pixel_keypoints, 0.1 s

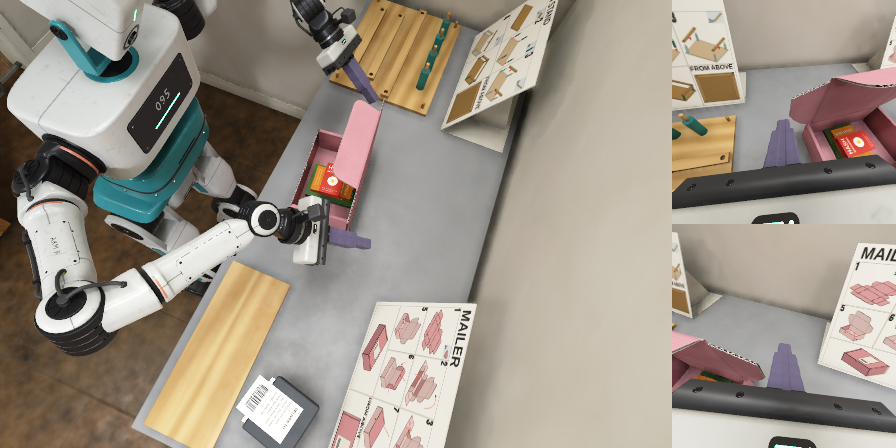R 60 43 847, 76 20 61, -7 97 -23, 0. L 92 -327 1000, 59 66 47, -44 75 -49, 0. Base. Camera 959, 5 -38 -92

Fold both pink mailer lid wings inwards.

R483512500527521500526535500 L525256507550318500554309504 B500500500
